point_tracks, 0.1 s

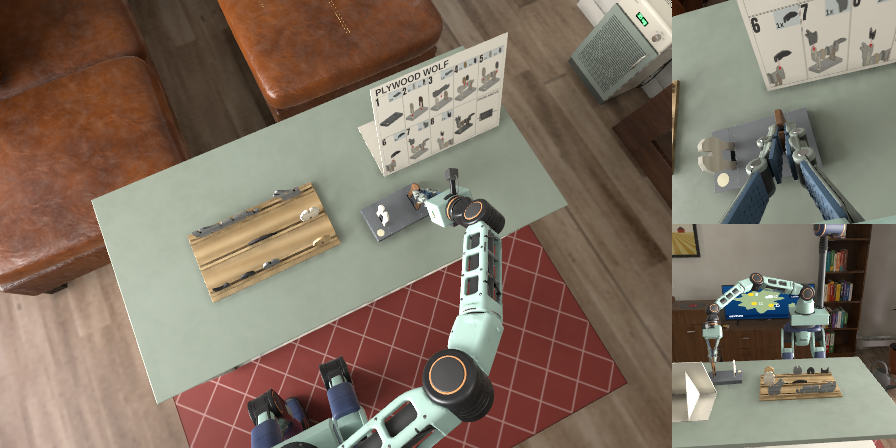R 237 -84 1087, -27 -26 93, 88 -46 12, 5. Base. Camera 1153, 0 -26 -96
0: (442.6, 202.1, 0.976)
1: (416.2, 194.9, 1.086)
2: (423.9, 190.9, 1.089)
base: (0.000, 0.000, 0.000)

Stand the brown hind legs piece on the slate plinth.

0: (441.9, 202.8, 0.982)
1: (416.6, 195.2, 1.092)
2: (422.7, 192.0, 1.094)
